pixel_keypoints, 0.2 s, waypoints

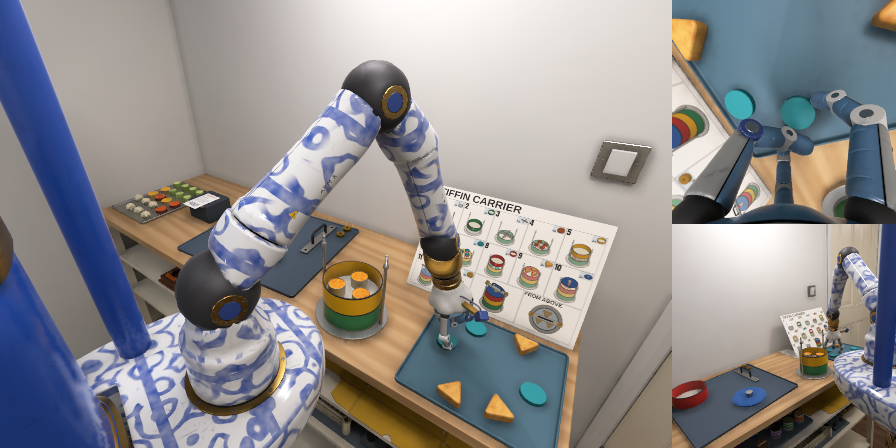R 277 246 781, 29 84 46, -95 22 20, 54, tips 0 23 113, 35 21 146, -36 20 147. Base. Camera 648, 0 -87 -50

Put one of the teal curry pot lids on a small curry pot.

R611598501635652499600661501t500500503i499500501m499500501 B500500500
